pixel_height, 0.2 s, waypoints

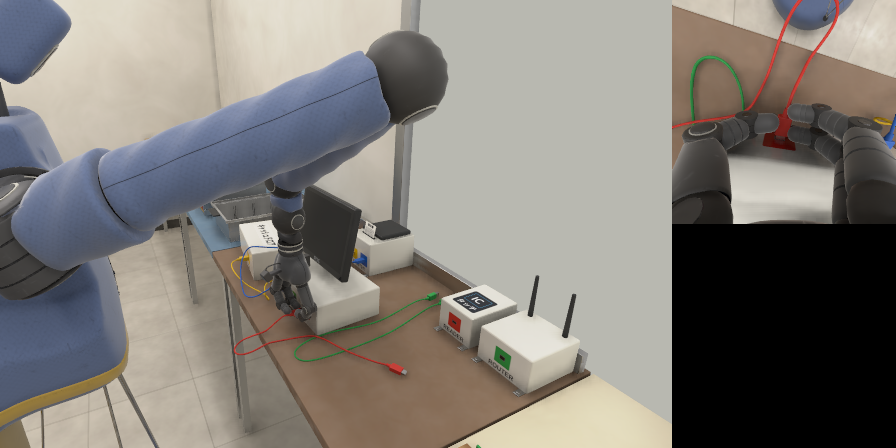R -105 615 934, 2 100 4, -63 -2 77, 9, tips 0 -17 158, 15 13 159, -15 16 160. Base. Camera 658, 0 37 93, 100 0 0

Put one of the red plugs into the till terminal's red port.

R295312043500500500491t500509495i500495498m500492496
